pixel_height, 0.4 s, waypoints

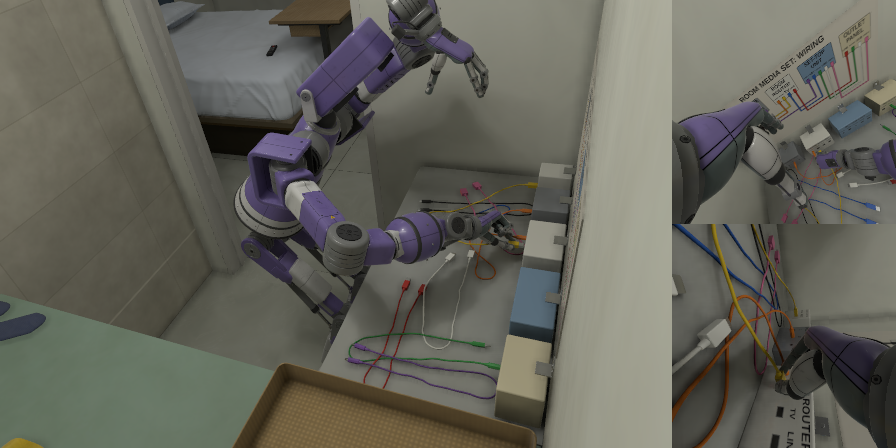R 327 960 1041, 72 66 -22, 39 -11 91, 3, tips 13 35 124, 16 59 125, 7 45 63, -11 43 56. L 194 534 1106, 0 100 0, -92 0 38, 96, tips 15 12 123, 21 -106 124, 4 -106 125, -13 -107 122. Base. Camera 1015, -9 62 78, 99 15 0

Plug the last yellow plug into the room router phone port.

R508242055500500500497t502506498i500496499m500499502r500499502 L454090482 B500500500
